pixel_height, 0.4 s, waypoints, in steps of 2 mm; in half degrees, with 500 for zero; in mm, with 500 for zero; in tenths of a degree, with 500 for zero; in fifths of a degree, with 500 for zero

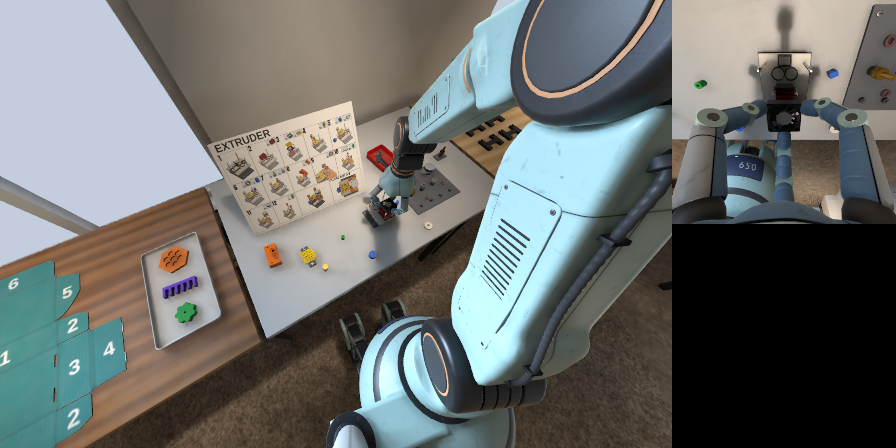R 161 565 382, -1 100 0, 100 1 0, 40, tips 0 -30 146, 25 15 146, -22 13 145. Base. Head -17 61. Camera 1450, 0 88 48, 100 0 0

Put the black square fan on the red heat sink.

R388204441501501499486t500510497i490489495m506496497
